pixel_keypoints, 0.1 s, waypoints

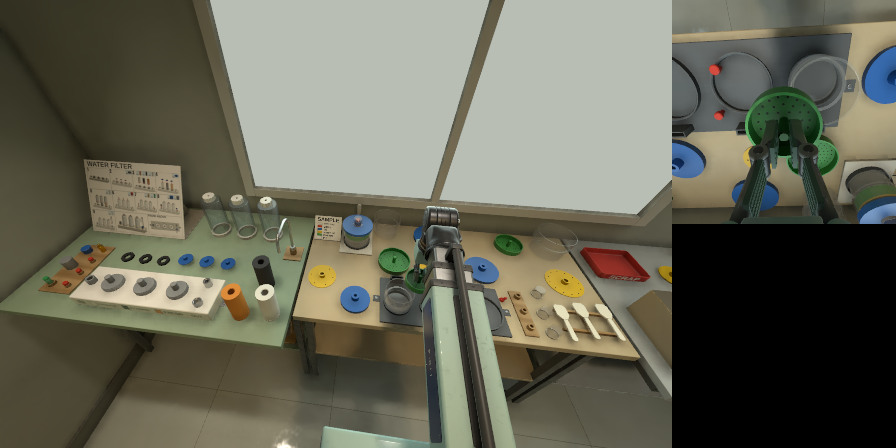R 258 159 810, 1 73 68, -99 -9 10, 11. Base. Camera 801, 0 -74 -67

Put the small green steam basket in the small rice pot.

R575543489571583490564581489 B500500500
